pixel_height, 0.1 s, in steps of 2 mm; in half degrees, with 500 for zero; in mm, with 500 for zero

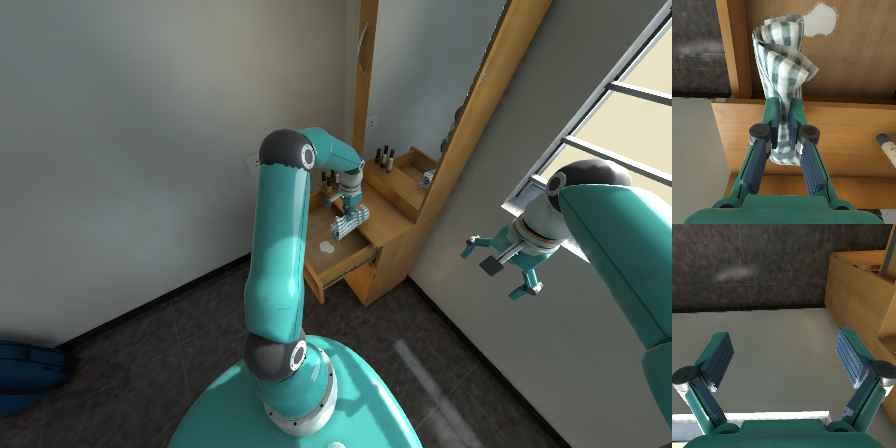R 314 422 214, 0 100 0, -55 0 83, 96. L 45 613 544, 0 100 0, -56 0 83, 8. Camera 1460, 0 77 64, 100 0 0

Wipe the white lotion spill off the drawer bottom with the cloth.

R487273519500500500500 L334217418500500500496
